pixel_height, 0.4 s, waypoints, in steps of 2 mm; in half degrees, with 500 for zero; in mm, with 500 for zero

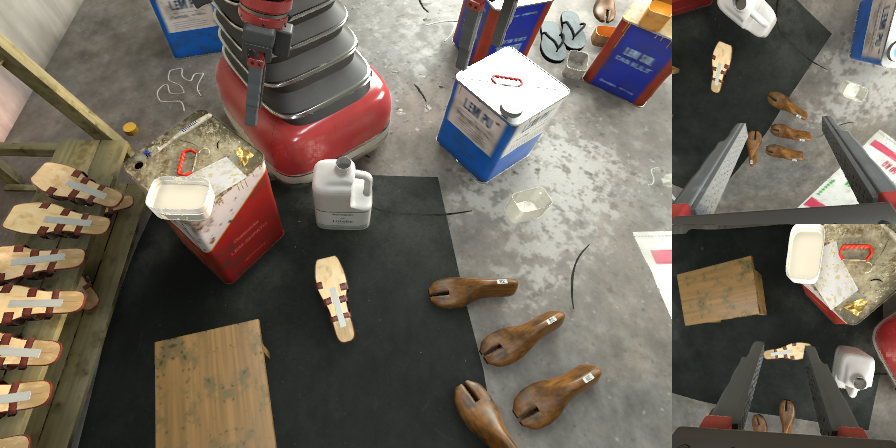R -134 458 459, -25 94 -24, 0 24 97, 42. L 232 434 563, 2 100 -7, 76 3 65, 80. Camera 1102, -1 88 48, 100 1 0

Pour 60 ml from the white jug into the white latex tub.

R299094317496465512500 L498052336499499500500
